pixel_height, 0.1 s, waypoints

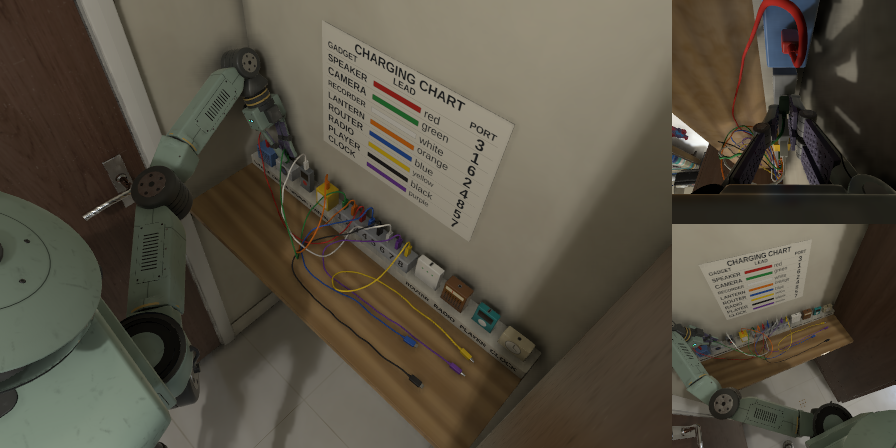R -124 857 909, 37 90 -25, 68 -8 73, 12. Base. Camera 960, 1 79 62, 100 -1 0

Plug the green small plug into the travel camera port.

R285156088498500499491 B500500500
